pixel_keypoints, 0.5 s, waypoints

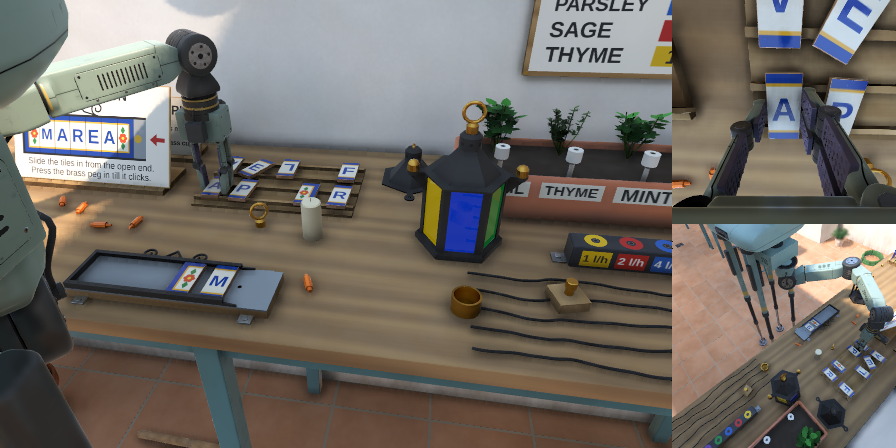R -239 -87 957, 3 83 55, 99 7 -16, 35. Base. Camera 482, -3 -83 -55

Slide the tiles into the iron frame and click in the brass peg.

R368347500368432499389434501 B500500500
